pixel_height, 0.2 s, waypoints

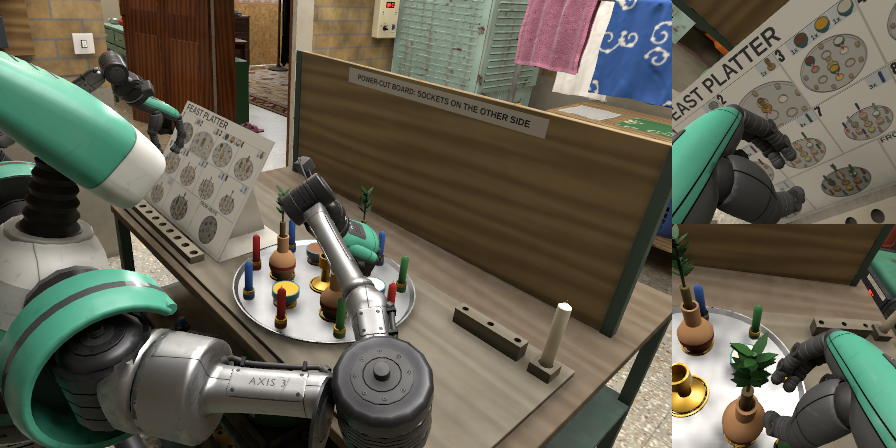R 54 471 778, -12 92 36, 96 1 28, 26, tips 15 26 124, 24 67 125, 7 67 126, -10 40 66, -22 39 60. L -381 410 1167, -1 100 0, -67 -1 -74, 25, tips 15 -27 124, 23 -67 126, 7 -67 125, -10 -40 66, -22 -39 60. Base. Camera 620, 3 45 89, 100 -7 0

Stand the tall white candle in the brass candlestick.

R348266150500500500500t500500500i500500500m500500500r500500499l500500500 L166148210500500500501t500500500i500500500m500500500r500500500l500500500 B500500500
